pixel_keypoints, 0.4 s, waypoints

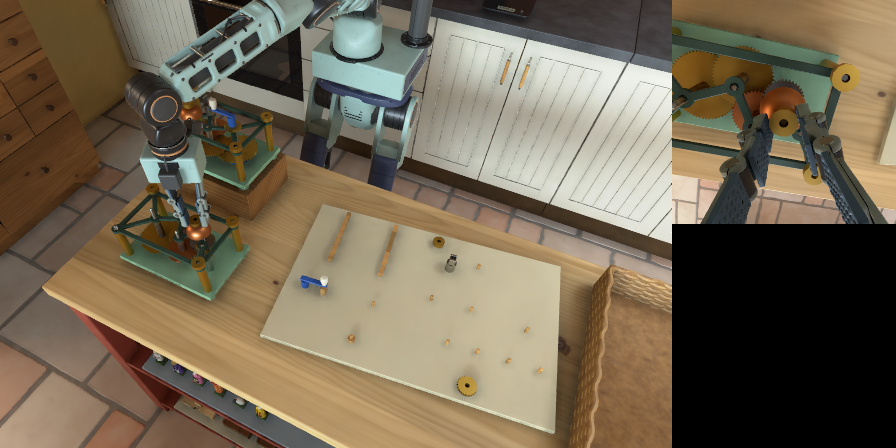R -289 -16 937, -1 64 77, 100 0 2, 27. Base. Camera 1703, 1 -63 -77

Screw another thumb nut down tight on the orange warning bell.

R343423499345495491373479509
